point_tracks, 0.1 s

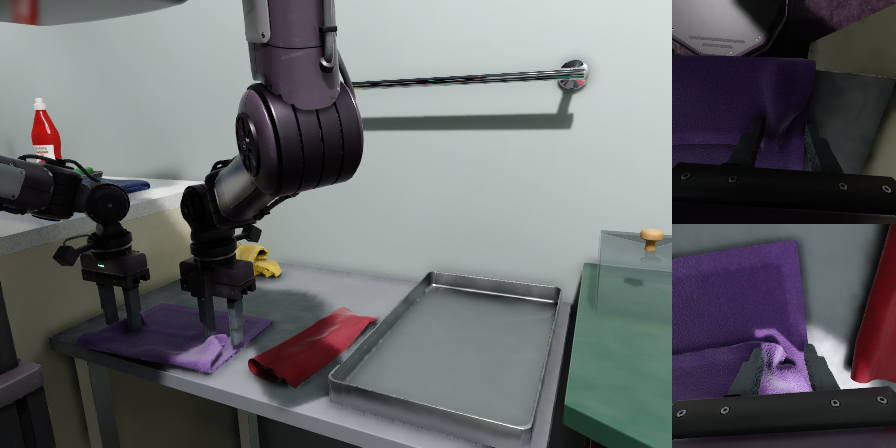R -180 174 795, 4 97 24, 89 7 -45, 44. L -370 166 866, 4 97 25, -89 -7 45, 46. Base. Camera 1104, -4 -97 -25
0: (214.6, 260.6, 0.766)
1: (206.7, 328.8, 0.809)
2: (238.3, 335.6, 0.781)
10: (111.3, 252.5, 0.836)
11: (108.9, 315.4, 0.881)
12: (135.6, 321.5, 0.851)
base: (0.000, 0.000, 0.000)

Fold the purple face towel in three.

0: (211.3, 258.2, 0.767)
1: (204.8, 326.7, 0.810)
2: (233.7, 332.9, 0.783)
10: (114.6, 251.0, 0.836)
11: (113.1, 314.2, 0.880)
12: (137.9, 319.7, 0.853)
